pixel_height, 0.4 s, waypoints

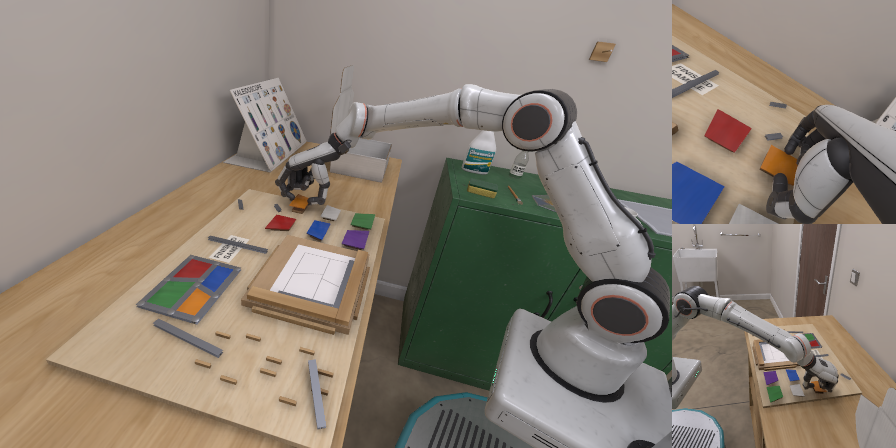R -51 454 864, -4 99 -12, -97 -1 24, 21, tips 24 37 155, 24 97 156, 9 62 97, -14 57 86, -30 57 78. Base. Camera 484, 6 51 86, 99 -12 0

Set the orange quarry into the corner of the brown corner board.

R300199041500500500485t500505498i501494498m500501495r500502495l500502496
